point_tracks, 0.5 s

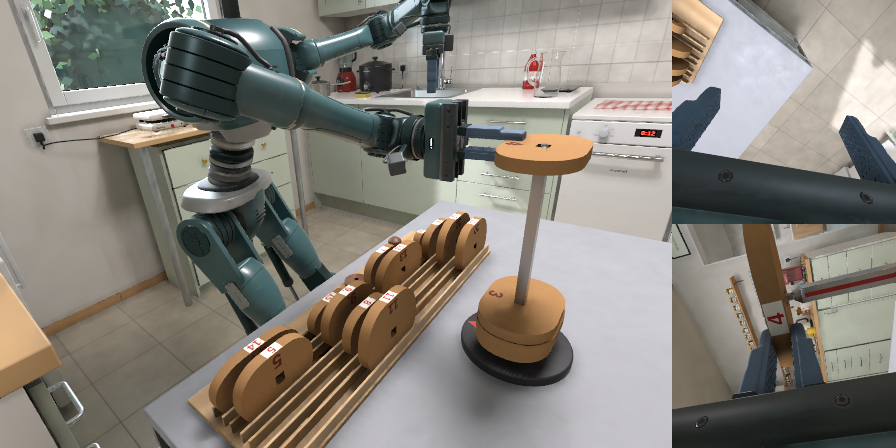R 236 -105 496, 77 20 -60, 8 91 41, 15. L 245 -350 941, 8 91 41, 28 -42 86, 110. Base. Camera 433, -8 -91 -41
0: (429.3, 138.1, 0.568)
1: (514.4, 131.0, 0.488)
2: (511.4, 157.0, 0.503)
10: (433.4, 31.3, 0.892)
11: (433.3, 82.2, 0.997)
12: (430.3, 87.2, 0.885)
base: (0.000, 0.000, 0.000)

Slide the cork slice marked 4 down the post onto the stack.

0: (428.1, 185.1, 0.598)
1: (509.7, 171.9, 0.511)
2: (503.8, 221.5, 0.542)
10: (433.4, 31.3, 0.892)
11: (433.2, 82.2, 0.997)
12: (430.3, 87.2, 0.885)
